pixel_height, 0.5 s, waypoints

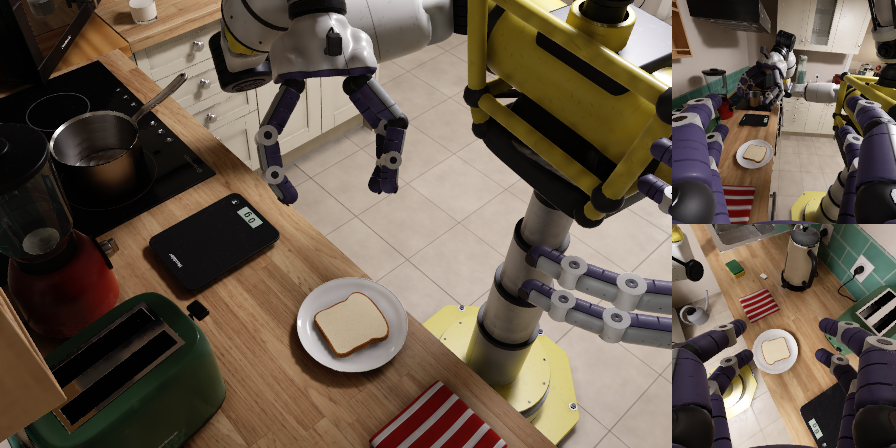R -2 625 638, 10 73 -68, -98 -6 -20, 119, tips 29 -74 234, 29 71 234, -29 71 234, -29 -71 234. L 312 519 469, -65 7 76, 75 -6 65, 202, tips 29 117 235, 29 -117 234, -29 -117 234, -29 117 234. Camera 949, 0 75 67, 100 0 0

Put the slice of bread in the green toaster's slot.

R344236235538484508494t500504500i500500500m500500500r500500500 L606220430500500500500
